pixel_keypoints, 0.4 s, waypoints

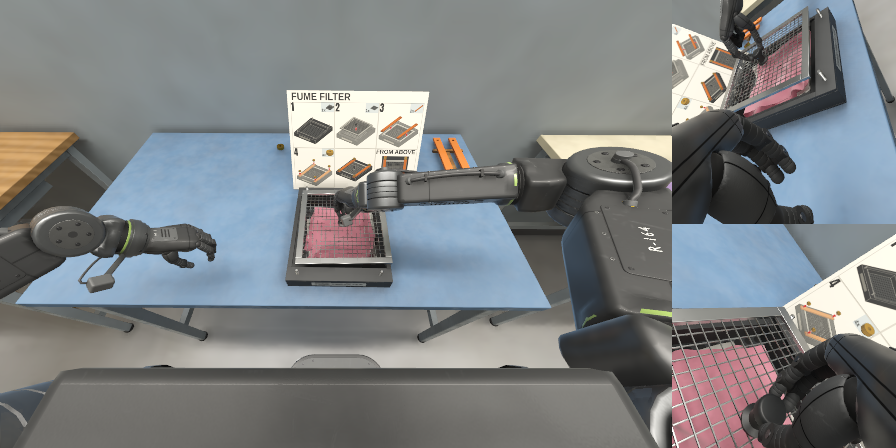R 22 -21 600, -4 57 82, -53 -71 47, 18, tips 12 24 104, 20 56 106, 5 53 104, -8 36 47, -18 35 43. L -300 80 493, 0 57 82, -87 40 -28, 28, tips 13 -19 105, 18 -59 105, 4 -59 105, -10 -59 102, -23 -61 91. Base. Head 0 55. Camera 582, 0 -57 -82

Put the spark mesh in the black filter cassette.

R506444519505494523502486510t502517494i498488496m499493497r500499500l500500500 L330508500351561498377544502t500500500m500499500 B500500500
